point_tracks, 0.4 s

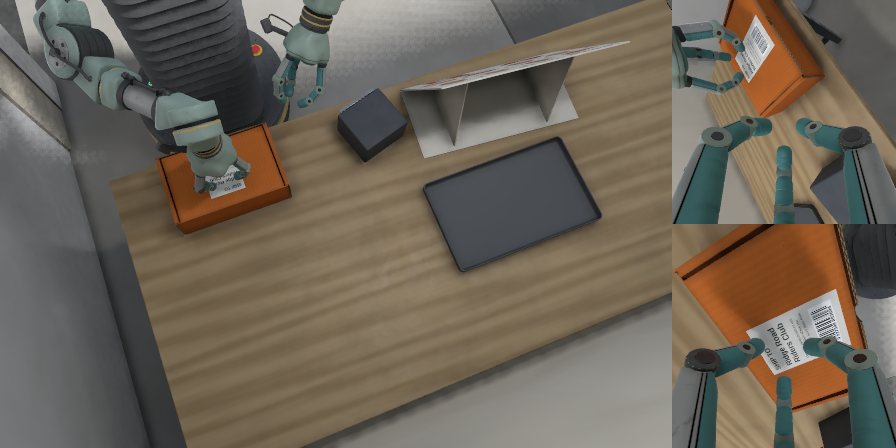R -240 -106 1100, -3 26 96, 57 -79 23, 47, tips 0 -32 147, 27 16 147, -28 16 146. L -91 -264 1085, -33 74 58, -24 -66 71, 30, tips 0 23 147, 20 -12 146, -20 -11 147. Base. Camera 1956, 2 -27 -96
0: (208.9, 149.8, 0.984)
1: (210.5, 185.0, 1.092)
2: (230.6, 160.4, 1.108)
3: (0.000, -0.032, 0.147)
4: (0.027, 0.016, 0.147)
5: (-0.028, 0.016, 0.146)
10: (308.1, 40.3, 1.015)
11: (288.7, 89.5, 1.103)
12: (293.1, 101.3, 1.067)
13: (0.000, 0.023, 0.147)
14: (0.020, -0.012, 0.146)
15: (-0.020, -0.011, 0.147)
base: (0.000, 0.000, 0.000)

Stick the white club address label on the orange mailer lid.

0: (212.4, 157.3, 1.011)
1: (212.7, 190.3, 1.119)
2: (234.3, 167.4, 1.134)
3: (0.000, -0.032, 0.146)
4: (0.027, 0.016, 0.146)
10: (308.0, 40.1, 1.015)
11: (288.6, 89.3, 1.103)
12: (293.0, 101.1, 1.067)
15: (-0.020, -0.012, 0.147)
